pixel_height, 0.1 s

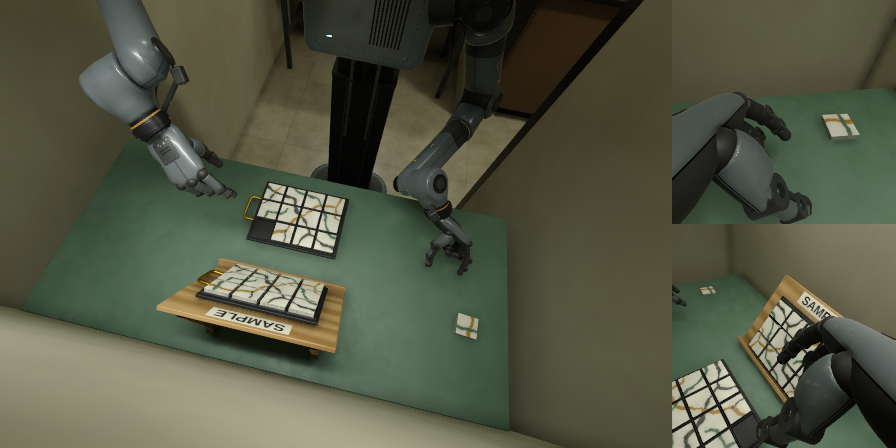R -203 547 350, 37 91 19, 36 4 -93, 42, tips 17 6 124, 27 86 125, 6 44 75, -13 40 66. L 318 761 247, -15 77 -62, -99 -8 15, 42, tips 16 -6 124, 27 -86 125, 6 -44 74, -13 -40 66. Base. Camera 825, 5 91 42, 100 -5 0

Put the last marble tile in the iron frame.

R220178278500500500499t500500500i500500500m500500500r500500500 L460285064503502499501t500500500i500500500m500500500r500500500 B500500500
